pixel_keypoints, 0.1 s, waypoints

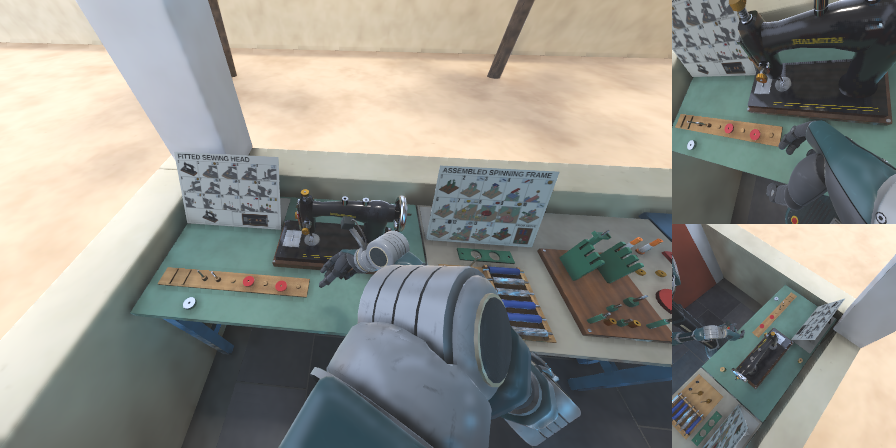R -30 147 652, -72 65 23, 8 -26 96, 52, tips 15 14 124, 24 80 125, 7 80 125, -10 40 66, -21 39 60. Base. Head -57 50. Camera 797, 0 -64 -77

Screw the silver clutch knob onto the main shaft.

R485539490457598498462573506t500500500i500500500m500500500r500501499l500500500 B500500500 E502499
